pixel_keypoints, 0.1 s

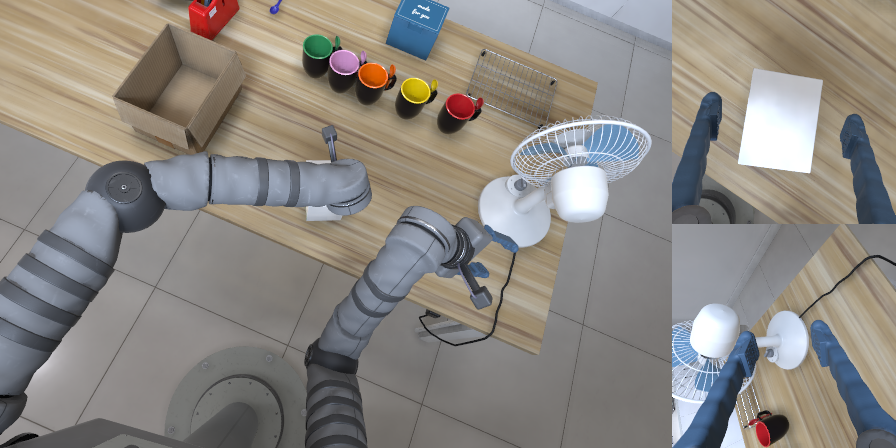R 295 62 751, 70 16 70, -58 70 42, 56. L -19 -114 932, -14 -20 97, 99 -3 14, 124. Camera 1000, 12 -31 -94

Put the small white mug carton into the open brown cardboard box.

R625537500 L497436517520428514460429515
